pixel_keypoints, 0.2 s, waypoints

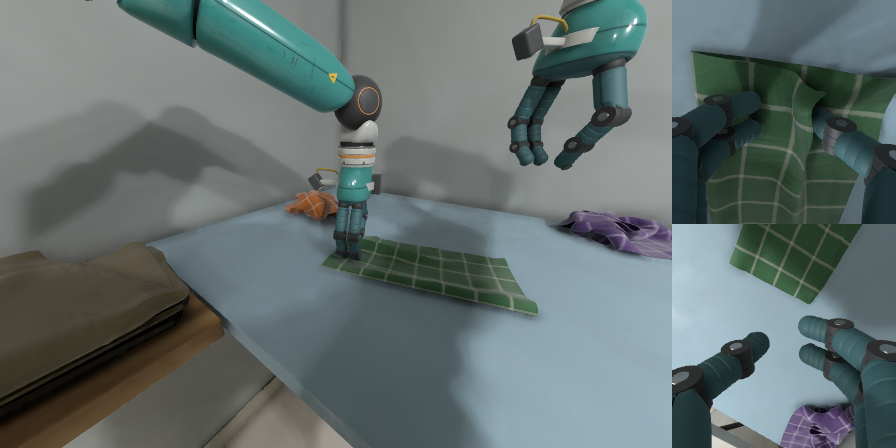R 277 -91 290, 1 93 37, -17 -36 92, 21, tips 0 -19 146, 12 18 147, -12 19 147. L 35 40 419, 1 93 38, 34 -36 87, 34, tips 0 26 146, 12 -25 147, -12 -25 147. Base. Head 10 22. Camera 173, 0 -93 -38

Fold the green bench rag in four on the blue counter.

R747226501730397493694393508i500500500m500500500 L519437506521522508513543496t500500500m500500500 B500500500 E501500
